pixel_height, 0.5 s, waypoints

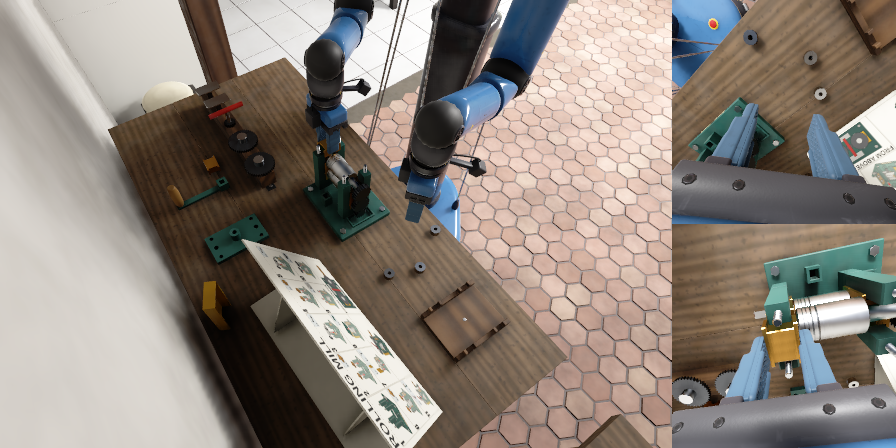R -29 713 676, 0 100 0, 55 0 -84, 32. L 156 689 475, -1 100 0, -32 -1 -95, 53. Base. Camera 880, -1 85 53, 100 1 0

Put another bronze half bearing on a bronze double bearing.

R327145151500500500468 L415204191 B500500500
